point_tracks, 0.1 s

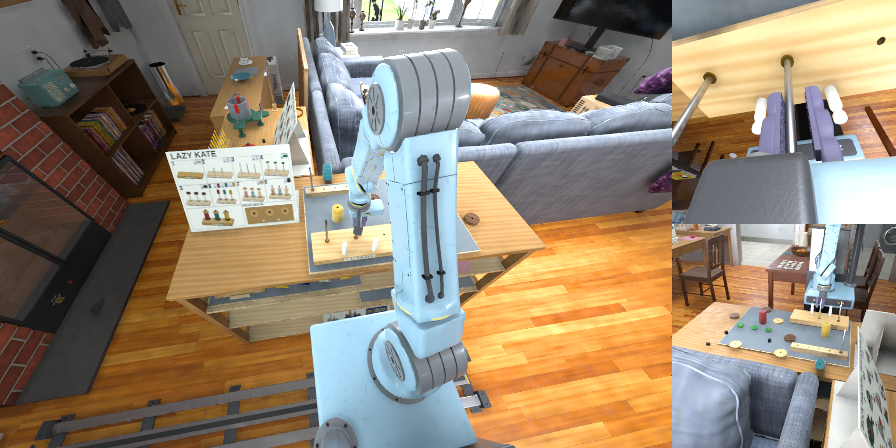R 69 -2 750, 0 62 79, 99 -11 9, 18. Base. Head -10 52. Camera 716, 0 -62 -79
0: (358.5, 197.0, 0.655)
1: (349.9, 223.0, 0.748)
2: (361.0, 221.8, 0.751)
base: (0.000, 0.000, 0.000)
head: (-0.176, 0.906)

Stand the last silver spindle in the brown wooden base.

0: (358.5, 196.7, 0.654)
1: (350.0, 222.9, 0.747)
2: (361.1, 221.6, 0.751)
